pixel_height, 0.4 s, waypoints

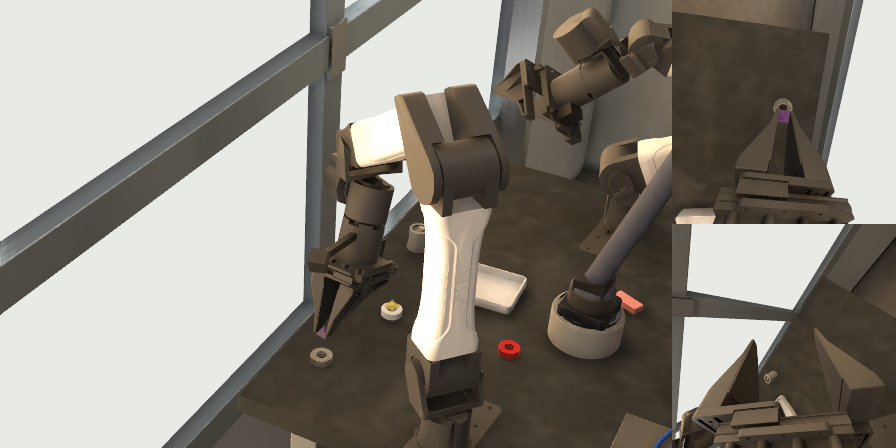R 316 784 1610, -64 68 36, 77 56 33, 75. L 16 898 1146, -18 94 -27, -83 1 56, 15. Camera 955, 2 54 84, 100 -3 0

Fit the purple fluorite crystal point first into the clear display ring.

L321329053494500504498
